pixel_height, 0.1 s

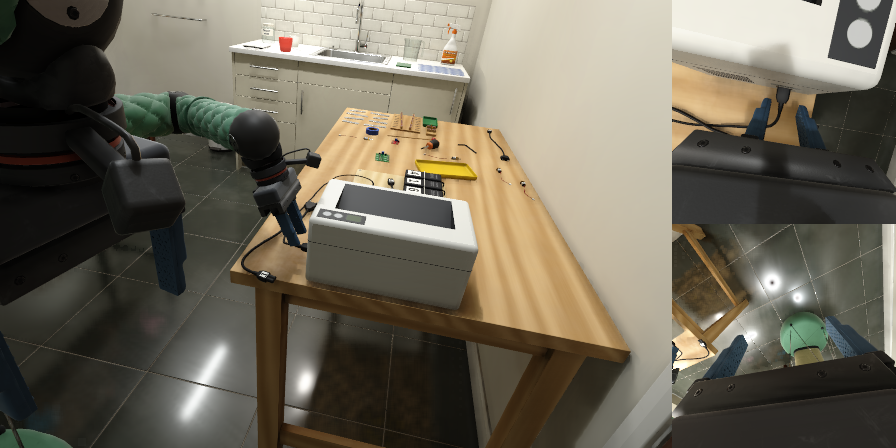R -139 211 193, 0 100 0, -40 0 -92, 110. L -39 421 656, 40 91 -9, -22 0 -98, 36. Base. Camera 493, 5 51 86, 100 -9 0

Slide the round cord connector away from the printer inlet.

R105325282 L285233080503506510503 B500500500
